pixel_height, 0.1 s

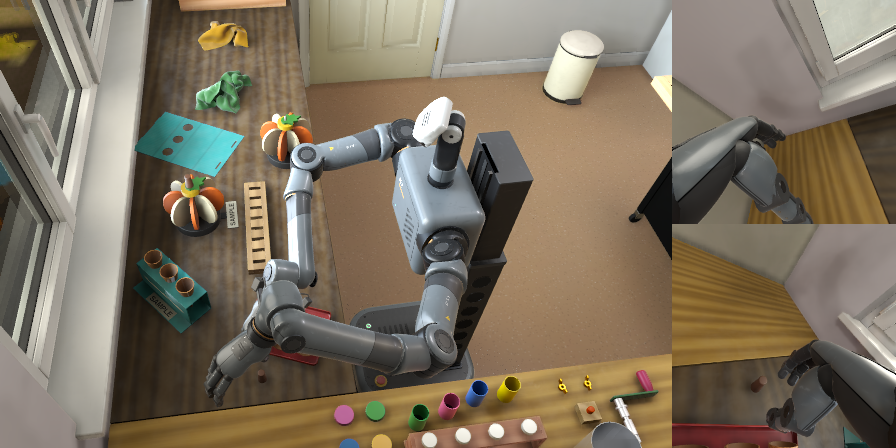R -151 1423 712, 4 100 -2, -62 1 -78, 44, tips 17 17 123, 26 77 125, 6 77 124, -13 40 66. L -168 1116 495, 0 100 0, 83 0 56, 96, tips 17 13 122, 29 -106 123, 6 -107 125, -18 -107 121. Base. Camera 1541, 2 78 62, 100 -3 0

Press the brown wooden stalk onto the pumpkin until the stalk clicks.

R262359099500503501492t500505500i500498500m500499500r500500499 L237371426500500500500 B500500500
